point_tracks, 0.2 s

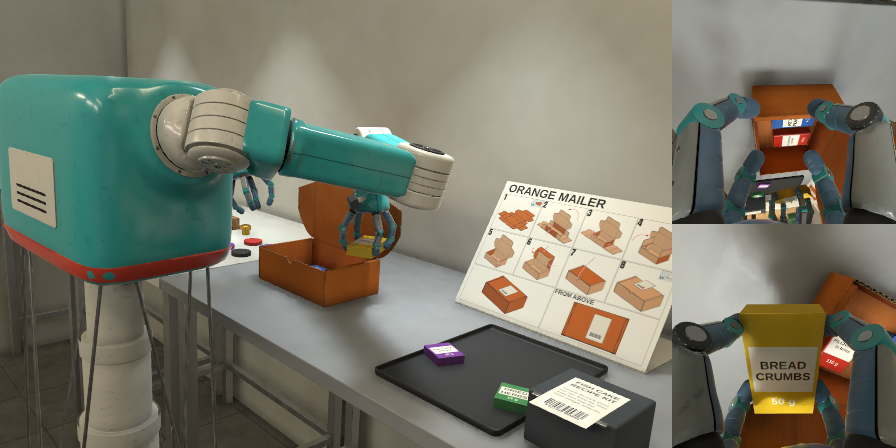R 65 45 1273, -4 97 22, -35 -22 91, 75, tips 0 -45 123, 43 0 123, 0 43 123, -45 0 123. L -202 -47 1496, 29 95 5, 4 -7 100, 56, tips 0 35 123, 35 0 123, 0 -35 123, -35 0 123. Base. Camera 448, 4 -98 -21
0: (368.7, 188.1, 1.247)
1: (375.1, 250.0, 1.230)
2: (357.0, 238.7, 1.316)
3: (0.000, -0.045, 0.123)
4: (0.043, 0.000, 0.123)
5: (0.000, 0.043, 0.123)
6: (-0.045, 0.000, 0.123)
10: (239.3, 157.9, 1.490)
11: (256.5, 203.7, 1.534)
12: (251.2, 204.8, 1.458)
13: (0.000, 0.035, 0.123)
14: (0.035, 0.000, 0.123)
15: (0.000, -0.035, 0.123)
16: (-0.035, 0.000, 0.123)
base: (0.000, 0.000, 0.000)

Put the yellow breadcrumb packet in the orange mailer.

0: (351.6, 186.6, 1.287)
1: (354.2, 245.7, 1.275)
2: (344.3, 236.5, 1.351)
3: (0.000, -0.011, 0.112)
4: (-0.004, 0.000, 0.101)
5: (-0.004, -0.005, 0.101)
6: (0.005, 0.000, 0.099)
10: (239.3, 157.9, 1.490)
11: (256.5, 203.7, 1.534)
12: (251.1, 204.8, 1.458)
14: (0.036, 0.000, 0.123)
